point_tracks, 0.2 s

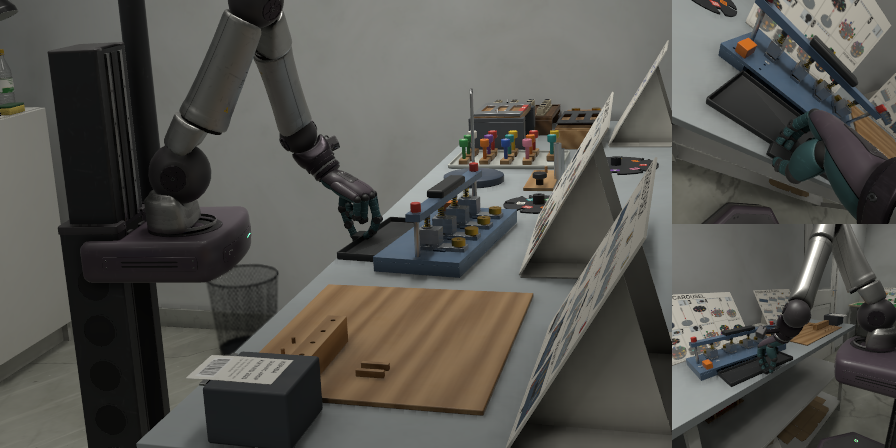R 52 16 2110, 10 97 24, 90 2 -43, 17, tips 15 29 124, 23 62 125, 5 62 124, -10 40 60, -21 40 55. Base. Camera 568, -6 -97 -25
0: (355.1, 173.4, 2.081)
1: (352.2, 230.5, 2.118)
2: (368.9, 230.8, 2.102)
3: (0.015, 0.029, 0.124)
4: (0.023, 0.062, 0.125)
5: (0.005, 0.062, 0.124)
6: (-0.010, 0.040, 0.060)
7: (-0.021, 0.040, 0.055)
base: (0.000, 0.000, 0.000)

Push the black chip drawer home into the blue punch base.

0: (352.0, 172.7, 2.083)
1: (353.0, 230.0, 2.116)
2: (362.9, 230.1, 2.106)
3: (0.018, 0.057, 0.113)
4: (0.021, 0.046, 0.120)
5: (0.005, 0.049, 0.118)
6: (-0.010, 0.040, 0.058)
7: (-0.021, 0.040, 0.053)
